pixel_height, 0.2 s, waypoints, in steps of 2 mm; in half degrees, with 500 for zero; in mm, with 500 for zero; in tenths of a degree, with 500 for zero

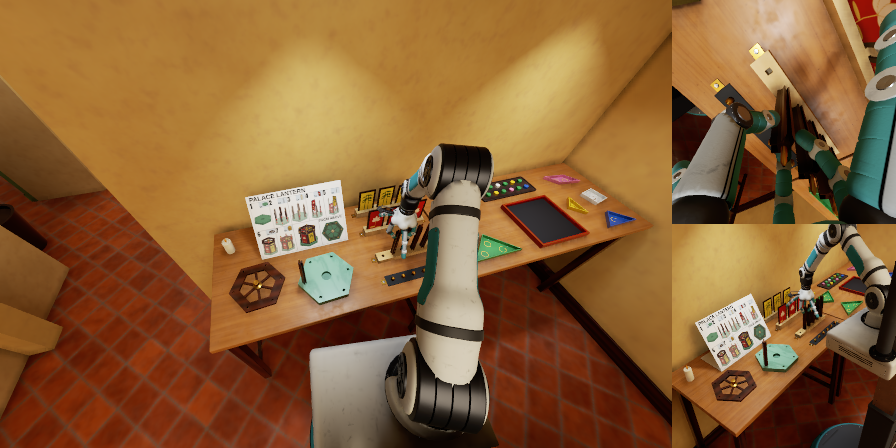R 266 830 641, 0 100 0, 96 0 28, 26, tips 0 -21 146, 113 -37 129, 13 17 147, -12 17 147, -112 -37 129. Base. Camera 1816, 0 76 64, 100 0 0

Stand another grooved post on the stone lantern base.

R398234491500500500501t500500500i499501500m500501500r499501500l500501500 B500500500
